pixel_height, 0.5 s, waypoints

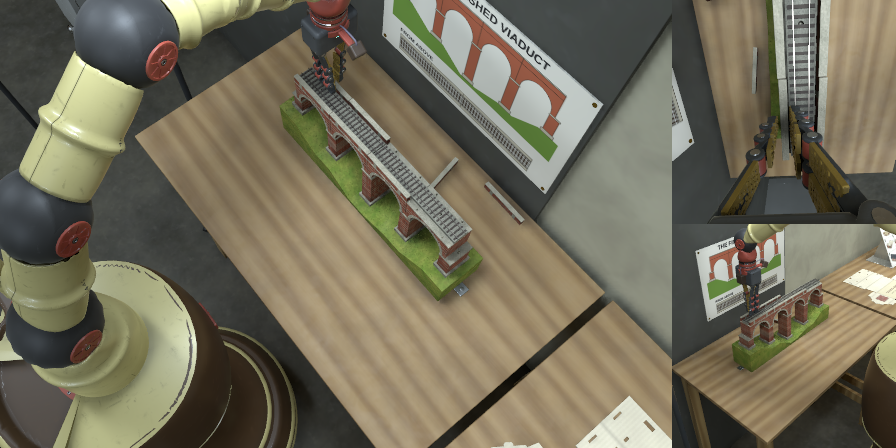R -34 1067 748, 0 100 0, -79 0 -62, 15. Base. Camera 1298, -2 93 38, 100 3 0

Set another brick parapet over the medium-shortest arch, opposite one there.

R333073240500500500503 B500500501
